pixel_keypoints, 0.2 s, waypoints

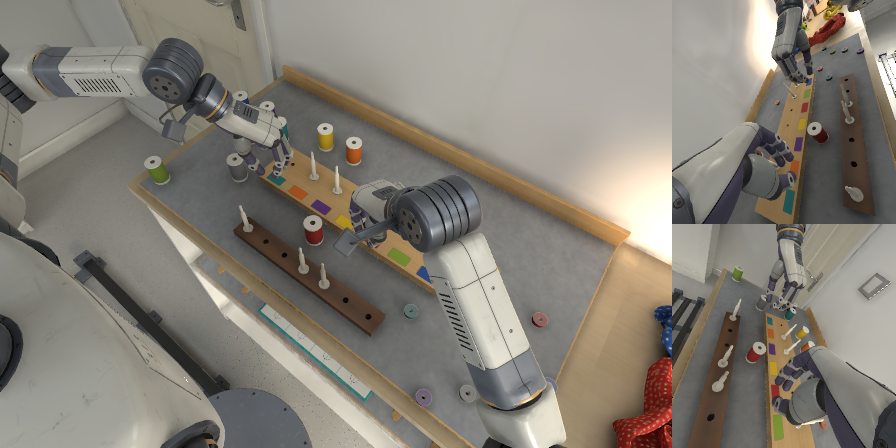R 52 16 638, -2 53 85, -40 -78 48, 13, tips 15 33 124, 23 61 125, 6 61 126, -10 40 66, -22 39 60. L -127 -102 718, 6 57 82, -100 -1 8, 13, tips 15 -33 124, 24 -60 125, 6 -61 125, -10 -41 65, -21 -40 58. Camera 672, -2 -57 -82

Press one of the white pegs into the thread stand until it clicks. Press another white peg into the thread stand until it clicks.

R503464476509546474498518480t500500500i500500500m500500500r500500500l501501499 L394363470404439474418438476i500500500m500500500r500500500l500500500
